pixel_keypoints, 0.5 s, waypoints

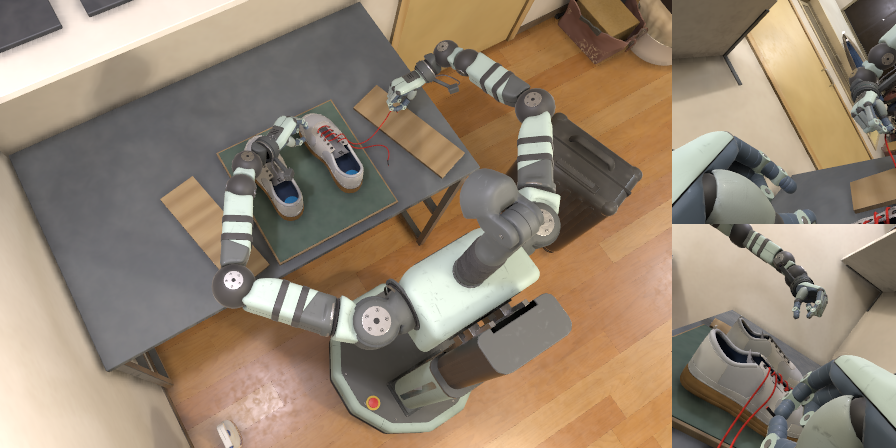R 161 -311 1582, -32 70 63, -84 9 -53, 0, tips 14 34 91, 16 45 92, 6 38 53, -9 36 47. L -82 -229 1451, 51 -4 86, -23 95 18, 9, tips 13 -24 104, 13 -55 105, 5 -37 63, -8 -34 56. Base. Camera 2260, 6 -35 -94

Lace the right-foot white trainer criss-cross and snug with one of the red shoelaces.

R577258485555318471547312469t501507496i501493496m500500500r500500500 L433366490467374483467351481t500500500i500499500m500499500r500500500 B500500500
